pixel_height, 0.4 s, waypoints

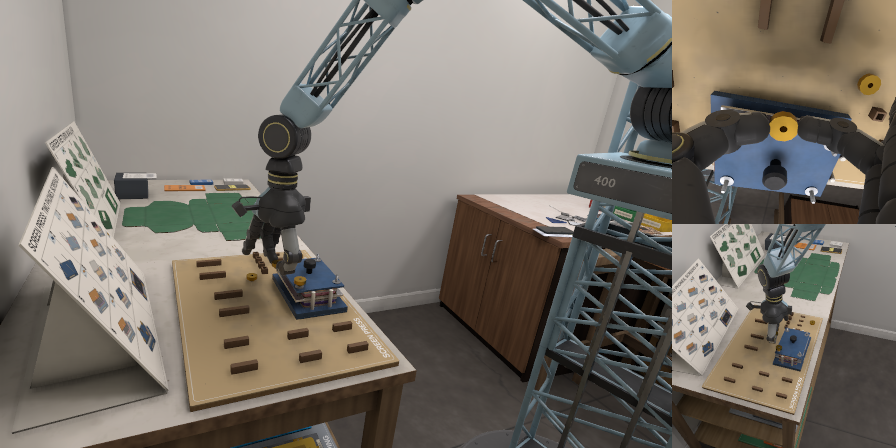R -91 379 797, -1 100 0, -52 -1 85, 22, tips 0 -24 158, 30 106 172, 0 21 160, -30 107 171. Camera 472, 3 32 95, 100 -9 0

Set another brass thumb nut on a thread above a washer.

R283247111500514499485t500503499i500505496m500496498r500495502
